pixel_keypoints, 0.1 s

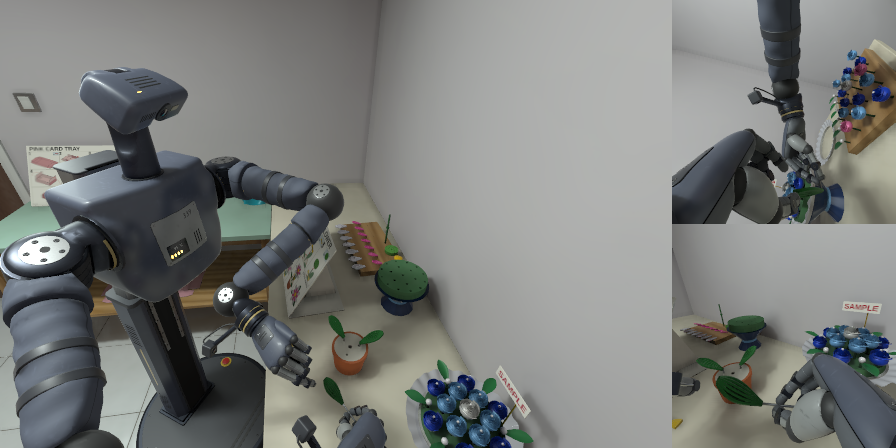R 30 389 608, -21 27 94, 88 -37 30, 0, tips 15 39 123, 16 54 124, 7 45 64, -10 42 57, -22 41 52. L -59 303 599, 71 63 31, -34 -9 94, 16, tips 15 -25 124, 15 -69 125, 6 -43 74, -10 -40 66, -21 -39 59. Base. Camera 802, 5 -84 -53

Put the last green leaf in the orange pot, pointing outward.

R532818500t500502499i501497499m500500500r499500501l501499501 L424679502468715506473732497t500500500i500500500m500500499r500500500l500500500 B500500500
